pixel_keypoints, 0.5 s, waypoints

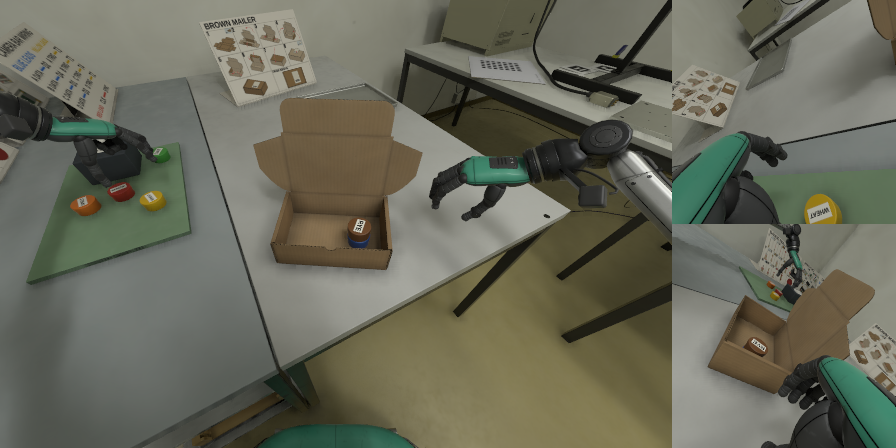R 234 -31 500, -24 58 78, -91 -41 2, 50, tips 15 14 124, 21 79 125, 4 80 125, -13 80 122, -27 82 109. L -466 -126 556, 7 61 79, -56 68 -48, 88, tips 15 5 124, 24 -98 126, 7 -98 126, -10 -40 66, -21 -39 60. Base. Head 0 34. Camera 1186, 0 -66 -75

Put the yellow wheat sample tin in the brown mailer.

R658407499629485499600466499t500501500i500500500m500500500r500501499l500500500 L254354531277444531316407522t500490501i500507500m500508500r500499499l500500500 B500500499
